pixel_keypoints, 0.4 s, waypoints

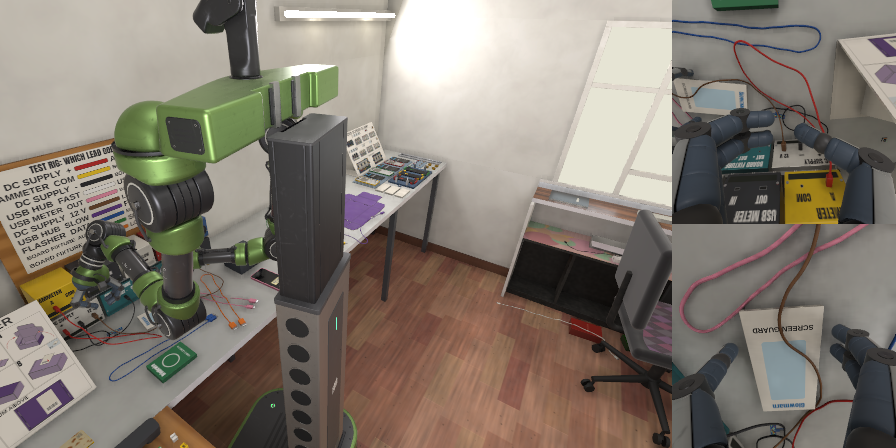R -588 286 1340, -2 87 49, 75 34 -57, 103, tips 0 -61 146, 12 60 147, -12 59 147. L -705 247 1093, -2 87 50, -68 36 -64, 19, tips 0 19 129, 12 -18 131, -12 -18 131. Base. Camera 1757, 2 -86 -50

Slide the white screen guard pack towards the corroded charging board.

R336578503334604505351629501t500500500i500500499m500500500 L255573500263624503273616497t500500500i500500500m500500500 B500500500
